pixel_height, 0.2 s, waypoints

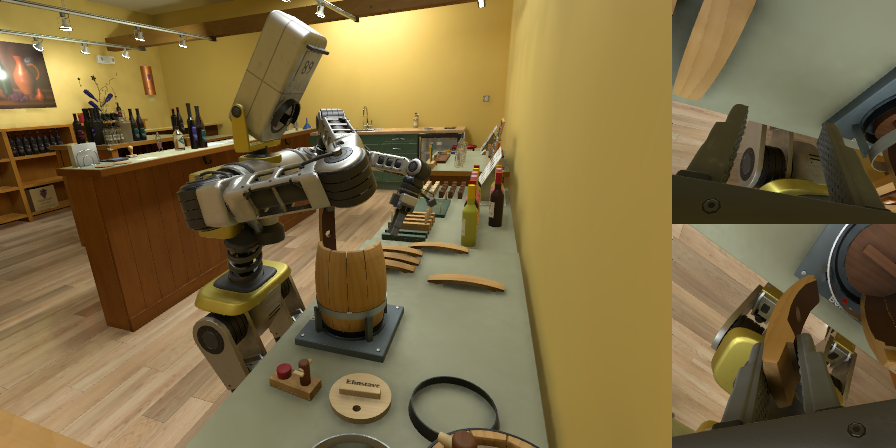R -33 247 936, -9 98 20, 41 22 -88, 21. L 161 398 1126, -42 88 -21, 1 -23 -97, 54. Base. Camera 554, -2 31 95, 100 5 0

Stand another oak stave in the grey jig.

R314206306500453500479 L388237121514527479500
